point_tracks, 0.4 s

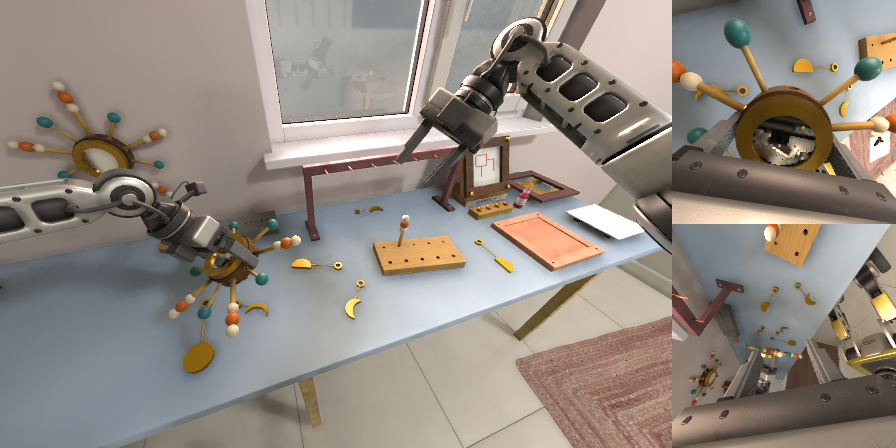R 149 -103 416, -56 71 42, 60 70 -39, 60. L -215 75 468, 40 58 71, 88 -3 -47, 104. Base. Camera 487, 0 -78 -63
0: (467.5, 107.4, 0.366)
1: (400.0, 155.0, 0.432)
2: (431.6, 180.8, 0.400)
10: (180.4, 226.5, 0.382)
11: (252.8, 260.4, 0.438)
12: (213.3, 257.9, 0.497)
base: (0.000, 0.000, 0.000)

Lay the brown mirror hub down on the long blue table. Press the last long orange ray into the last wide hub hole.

0: (467.5, 107.1, 0.366)
1: (399.9, 154.7, 0.431)
2: (431.6, 180.6, 0.400)
10: (139.6, 232.7, 0.391)
11: (208.0, 270.4, 0.460)
12: (165.1, 269.2, 0.489)
